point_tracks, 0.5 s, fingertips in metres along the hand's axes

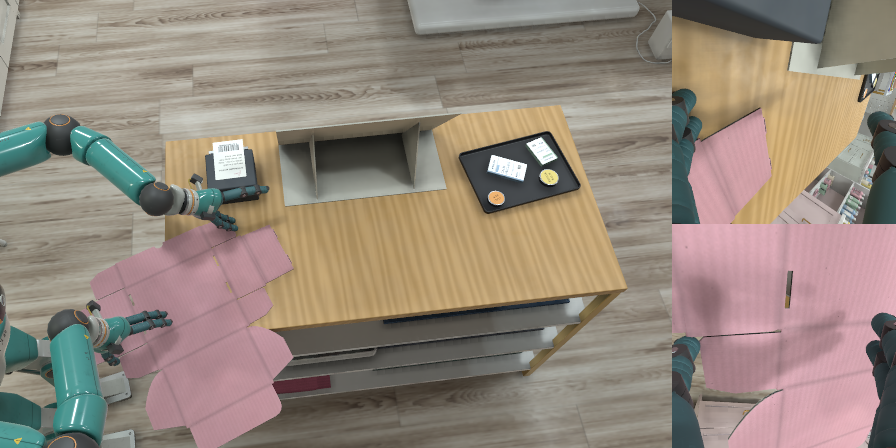R -437 257 1386, 28 26 92, 76 -65 -4, 126, tips 0 -75 145, 12 74 147, -12 74 147. L -216 -40 1505, 73 6 68, 60 -55 -59, 126, tips 0 75 145, 12 -74 147, -12 -74 147. Base. Camera 2203, 1 -47 -88
0: (105.1, 333.5, 1.275)
1: (114.1, 359.9, 1.390)
2: (163.0, 317.6, 1.383)
3 thumb: (0.000, -0.075, 0.145)
4 index: (0.012, 0.074, 0.147)
5 middle: (-0.012, 0.074, 0.147)
10: (202.0, 202.6, 1.423)
11: (261.4, 189.0, 1.462)
12: (230.4, 223.1, 1.548)
13 thumb: (0.000, 0.075, 0.145)
14 index: (0.012, -0.074, 0.147)
15 middle: (-0.012, -0.074, 0.147)
base: (0.000, 0.000, 0.000)

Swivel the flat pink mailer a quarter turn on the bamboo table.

0: (105.4, 333.5, 1.276)
1: (114.4, 359.9, 1.390)
2: (163.3, 317.7, 1.383)
3 thumb: (0.000, -0.074, 0.146)
10: (201.8, 203.3, 1.424)
11: (261.1, 189.9, 1.464)
12: (229.8, 223.7, 1.550)
15 middle: (-0.012, -0.084, 0.142)
base: (-0.005, 0.001, 0.000)
